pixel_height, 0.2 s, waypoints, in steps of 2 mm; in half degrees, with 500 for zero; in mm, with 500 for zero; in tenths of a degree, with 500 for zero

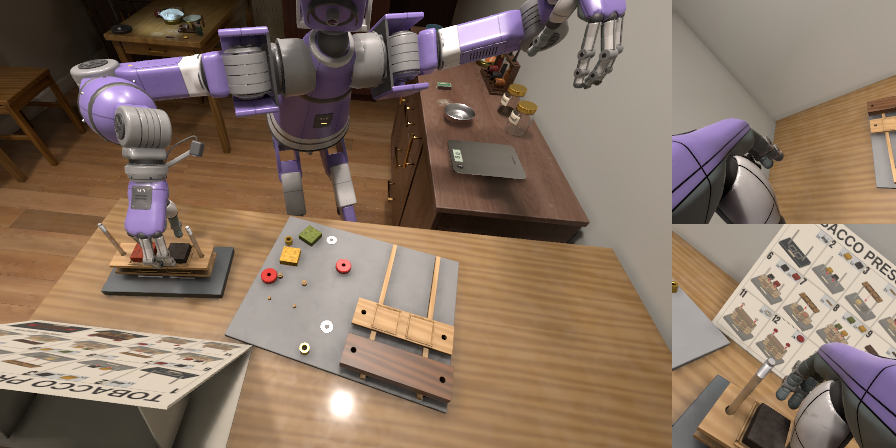R -298 518 369, 0 100 0, -1 0 -100, 53, tips 15 12 125, 24 81 126, 6 80 126, -11 42 59. L 382 223 554, 0 100 0, -30 0 96, 96, tips 15 12 123, 21 -106 124, 4 -106 125, -13 -107 122. Base. Camera 1438, 3 76 64, 100 -4 0

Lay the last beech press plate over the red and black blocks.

R164233480500500500528t500484500i500516500m500516500r501499506 L556063607 B501500500
